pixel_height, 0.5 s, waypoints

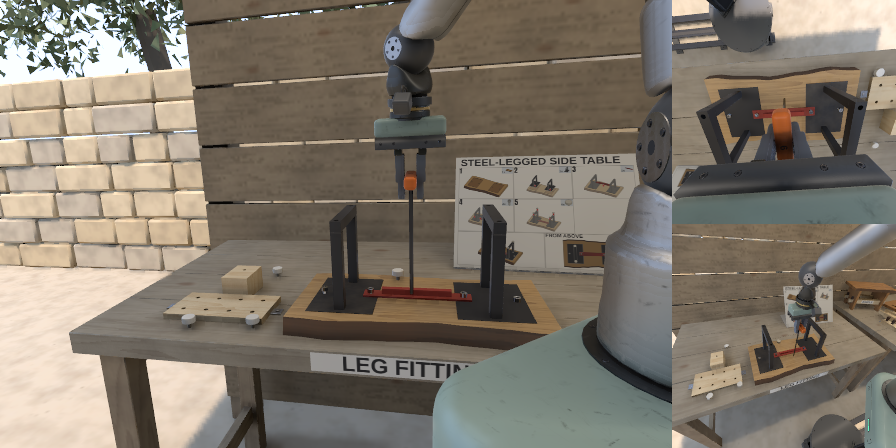R 122 108 703, 2 100 5, -98 1 20, 19. Camera 355, -1 22 98, 100 4 0

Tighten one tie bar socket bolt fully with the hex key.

R425198232494512502481
